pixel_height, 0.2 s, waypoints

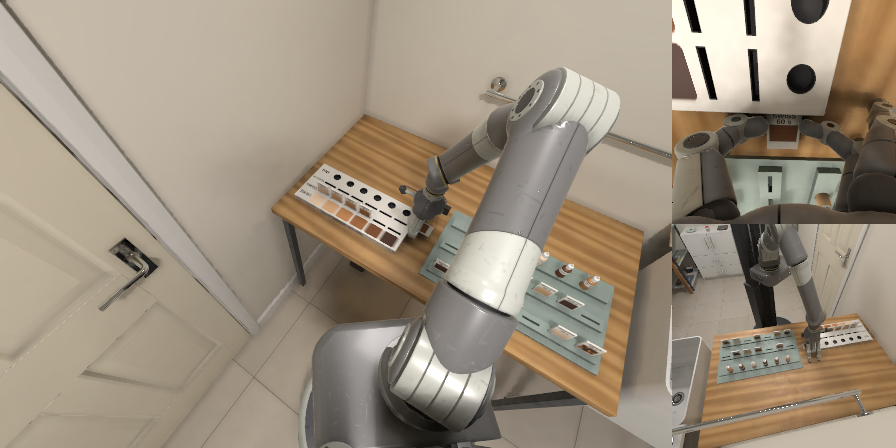R 289 879 569, 0 100 1, 57 -1 82, 37, tips 0 -32 158, 30 112 167, 0 29 160, -30 112 167. Base. Camera 894, 0 84 55, 100 0 0

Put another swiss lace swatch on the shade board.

R419222028499501500485t500503499i500492505m500496498r500493504 B500500500
